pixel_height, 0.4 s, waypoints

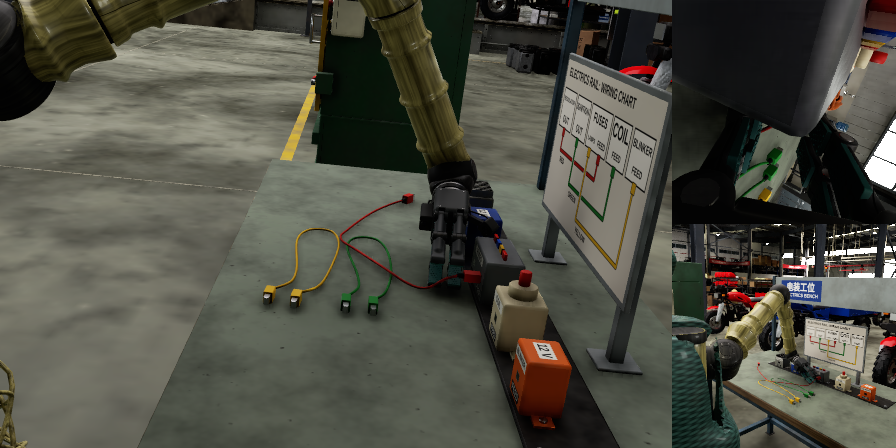R 214 432 1134, -11 42 -90, -8 -90 -42, 40. Camera 477, 3 32 95, 100 -9 0

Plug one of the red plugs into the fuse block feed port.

R444265047500499499505
